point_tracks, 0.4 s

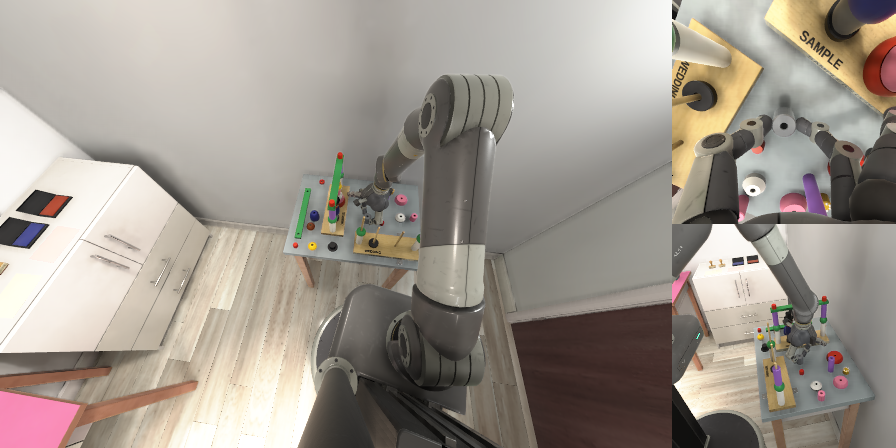R 138 -35 961, -13 52 84, -41 -80 43, 30, tips 0 -28 176, 30 125 157, 0 25 178, -30 125 157. Camera 870, 0 -48 -88
0: (374.8, 197.5, 0.860)
1: (369.9, 219.4, 0.950)
2: (364.4, 210.2, 0.972)
3: (0.000, -0.028, 0.176)
4: (0.030, 0.125, 0.157)
5: (0.000, 0.025, 0.178)
6: (-0.030, 0.125, 0.157)

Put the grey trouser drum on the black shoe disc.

0: (375.7, 194.9, 0.841)
1: (369.5, 215.9, 0.935)
2: (365.9, 209.8, 0.949)
3: (0.000, -0.018, 0.173)
4: (0.030, 0.117, 0.163)
5: (0.000, 0.010, 0.173)
6: (-0.030, 0.117, 0.163)
